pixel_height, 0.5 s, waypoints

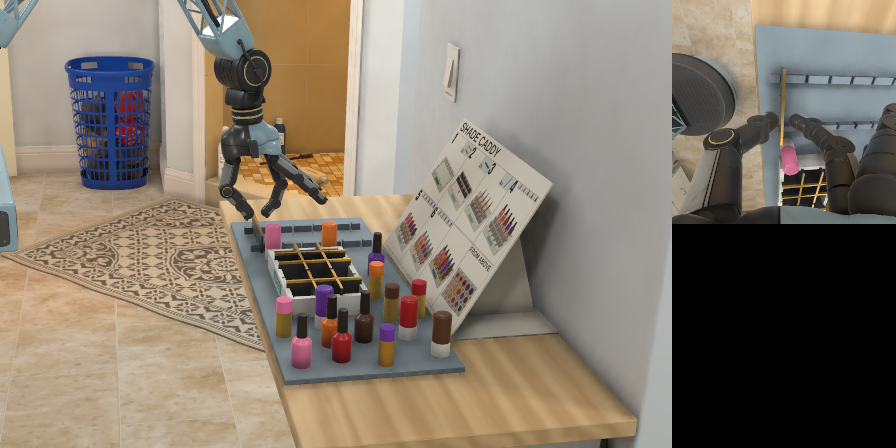R -131 656 1873, 10 99 2, 97 -11 20, 12, tips 0 -19 176, 30 125 157, 0 17 178, -30 124 157. Camera 738, 1 34 94, 100 -4 0

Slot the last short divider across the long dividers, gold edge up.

R256220055500500500490t500504500i500500500m500494500r500500500
